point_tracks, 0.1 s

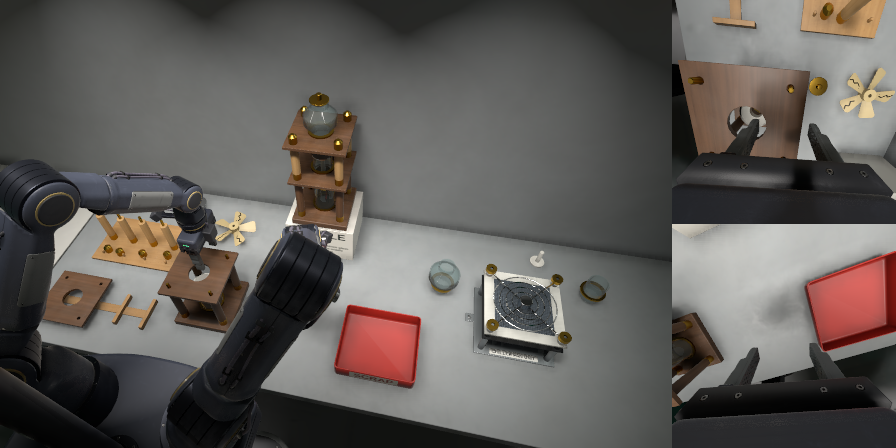R -64 178 1037, 2 64 77, 90 32 -29, 72. L -340 78 1139, 1 64 76, 21 -75 63, 70. Base. Camera 1887, -2 -64 -77
0: (304.4, 269.8, 0.945)
1: (291.3, 290.7, 1.050)
2: (325.3, 305.0, 1.024)
10: (193.4, 223.1, 1.048)
11: (212.0, 239.4, 1.168)
12: (198.5, 266.5, 1.111)
base: (0.000, 0.000, 0.000)

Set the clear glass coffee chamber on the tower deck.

0: (304.3, 269.8, 0.944)
1: (291.3, 290.7, 1.050)
2: (325.2, 305.0, 1.023)
10: (188.8, 213.7, 1.020)
11: (208.5, 231.4, 1.140)
12: (193.9, 258.7, 1.084)
